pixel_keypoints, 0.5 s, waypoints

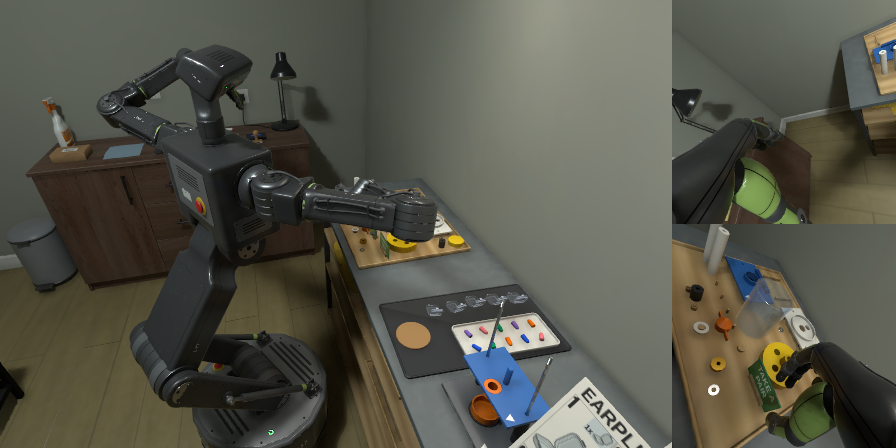R 142 24 1243, 6 83 55, 63 -46 63, 38, tips 15 20 124, 23 73 125, 6 73 125, -10 41 66, -22 39 60. L -416 -438 1478, 3 84 55, -73 39 -56, 96, tips 15 12 123, 21 -106 124, 4 -106 125, -13 -107 122, -28 -104 102. Base. Camera 815, -3 -84 -55

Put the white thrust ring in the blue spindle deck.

R517453627516502621518488625t500500500i500500500m500500500r500500500l500500500 L386281501378334501405324501 B500500500
